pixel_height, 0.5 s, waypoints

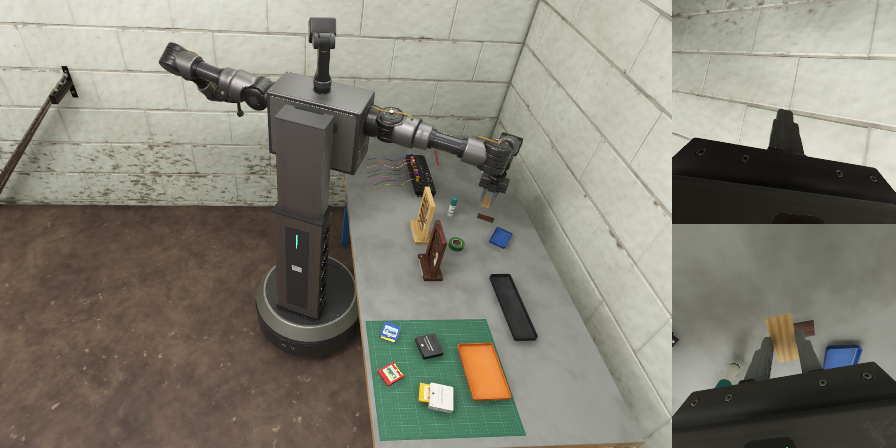R 726 1253 1483, 0 100 0, 92 0 -39, 32. L -347 1143 2057, 29 49 82, -94 0 33, 0. Base. Camera 1331, 4 69 72, 100 -6 0

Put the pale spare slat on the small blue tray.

R499222080499522500468 L251096188500500500501 B500500500
